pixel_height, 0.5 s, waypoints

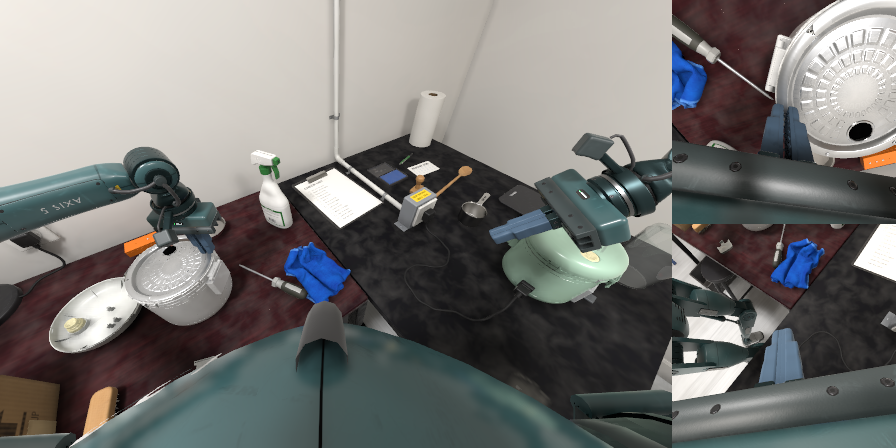R 273 287 239, -70 71 8, 13 1 99, 0. L -300 418 311, 0 100 0, -100 0 -3, 4. Base. Head -2 47. Camera 582, 0 74 68, 100 0 0

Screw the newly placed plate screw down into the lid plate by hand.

R499234296500500500503 L205246165500570501510
